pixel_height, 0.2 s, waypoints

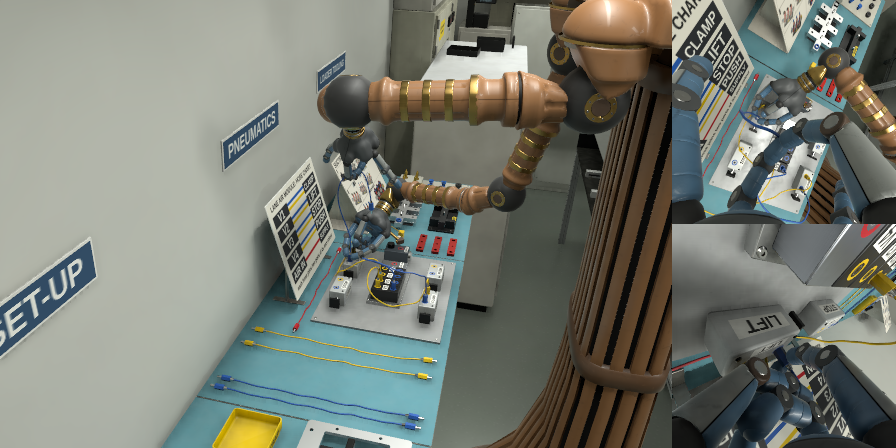R 76 993 1789, -55 57 -62, -35 -82 -45, 0, tips 0 29 136, 12 6 178, 0 -23 90, -15 6 180. L 88 688 1756, 14 85 51, 47 -51 72, 0, tips 0 6 163, 116 0 177, 0 -8 162, -127 0 172. Base. Camera 1071, 1 44 90, 100 -2 0

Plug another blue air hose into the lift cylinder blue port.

R351255074500500499500t500508482i508500501m500501513r492500501 L359170383t500481481i500500500m500528471r499500499 B500500500
